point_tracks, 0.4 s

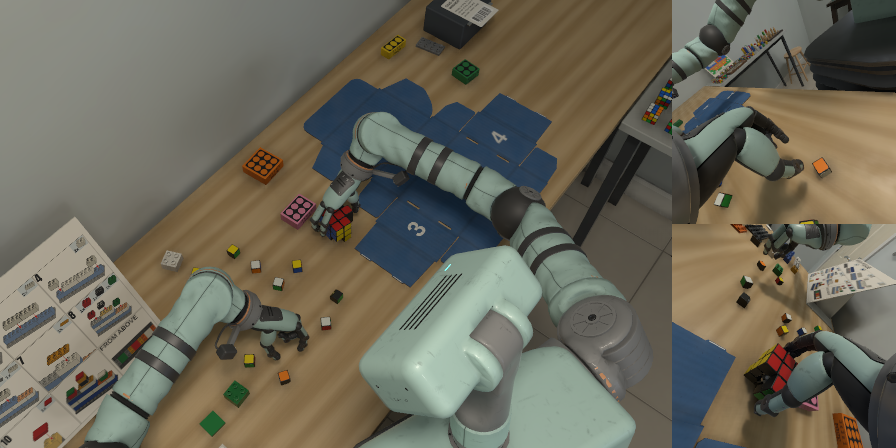R 5 -10 1359, 1 54 84, -81 50 -32, 71, tips 13 -2 105, 20 81 106, 5 81 106. L -82 218 1190, 11 74 67, -94 30 -17, 18, tips 13 -18 104, 13 -61 105, 6 -36 62. Base. Camera 1185, -1 -54 -84
0: (337.1, 181.6, 1.259)
1: (355.8, 206.5, 1.374)
2: (318.5, 229.6, 1.345)
3: (0.013, -0.002, 0.105)
4: (0.020, 0.081, 0.106)
5: (0.005, 0.081, 0.106)
10: (275.6, 303.6, 1.110)
11: (276.9, 353.3, 1.187)
12: (297.7, 346.0, 1.194)
13: (0.013, -0.018, 0.104)
14: (0.013, -0.061, 0.105)
15: (0.006, -0.036, 0.062)
base: (0.000, 0.000, 0.000)

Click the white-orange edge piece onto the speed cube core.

0: (337.2, 185.2, 1.268)
1: (349.3, 213.5, 1.378)
2: (325.8, 228.2, 1.360)
3: (0.013, 0.014, 0.105)
4: (0.020, 0.064, 0.106)
5: (0.005, 0.063, 0.106)
10: (270.1, 307.8, 1.116)
11: (272.0, 360.2, 1.187)
12: (293.1, 353.4, 1.193)
15: (0.006, -0.036, 0.063)
